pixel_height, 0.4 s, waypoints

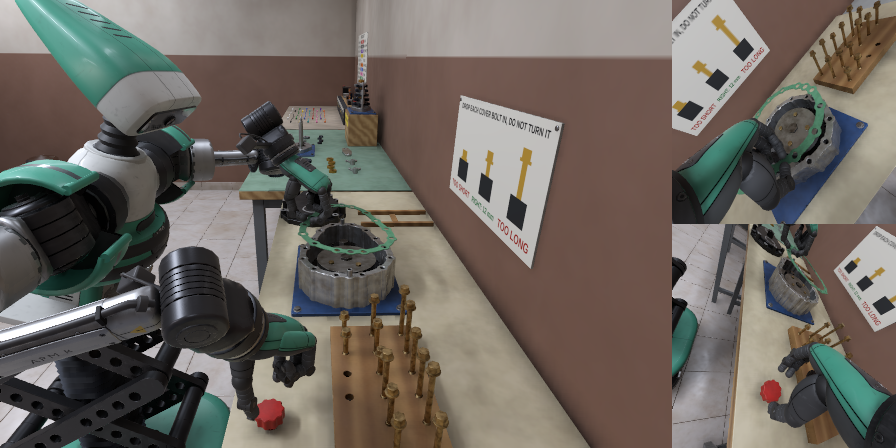R -78 376 380, 0 100 -1, 47 1 88, 46, tips 15 16 125, 24 77 126, 6 77 125, -10 40 66, -21 39 60. L -50 314 762, -2 100 0, -95 -2 30, 1, tips 18 -35 106, 19 -56 108, 6 -45 65, -10 -42 58, -21 -41 53. Base. Camera 429, 0 38 92, 100 -1 0

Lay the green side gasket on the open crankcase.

R268390054500500500499t500500500i501500500m500500500r500500500l500500500 L309237086502501494499t501497498i501504498m500500500r500500500l500500500 B500500500
